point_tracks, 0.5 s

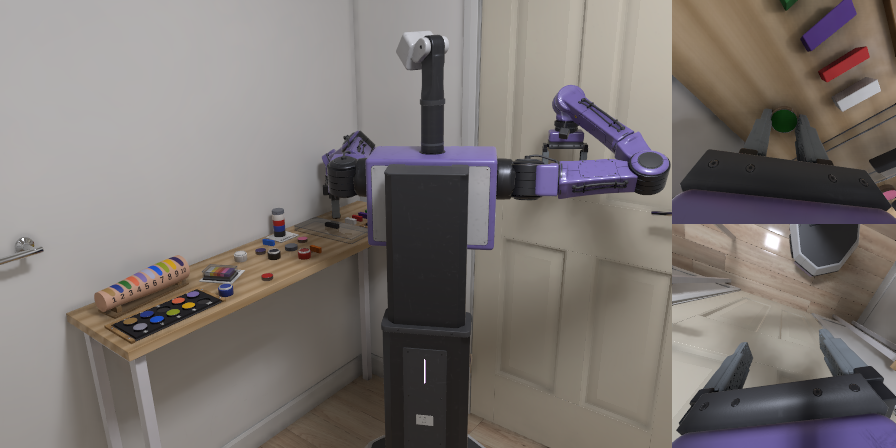R 683 -159 1801, 5 94 33, -97 -3 23, 94. L 0 -44 2357, 5 94 33, 5 33 -94, 35. Base. Camera 756, -5 -94 -33
0: (565.2, 130.6, 1.762)
1: (582.3, 170.4, 1.788)
2: (542.1, 170.0, 1.815)
10: (333.3, 182.5, 2.318)
11: (335.2, 214.1, 2.331)
12: (334.6, 209.8, 2.383)
base: (0.000, 0.000, 0.000)

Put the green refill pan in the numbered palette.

10: (324.1, 170.1, 2.248)
11: (325.8, 202.6, 2.264)
12: (325.4, 198.8, 2.311)
